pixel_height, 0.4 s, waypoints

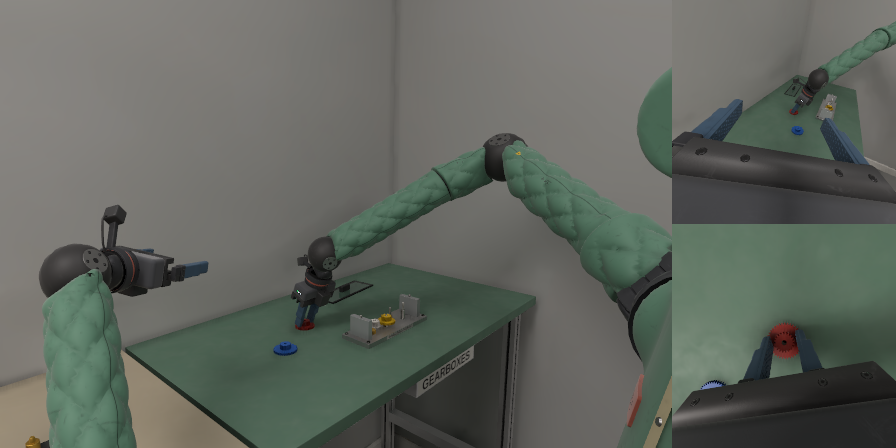R -87 480 1177, -28 93 25, 68 0 73, 33. L -296 218 816, 32 16 93, 93 12 -34, 110. Base. Camera 502, 0 18 98, 100 1 0

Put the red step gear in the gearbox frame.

R304318023500500500467 L173260284
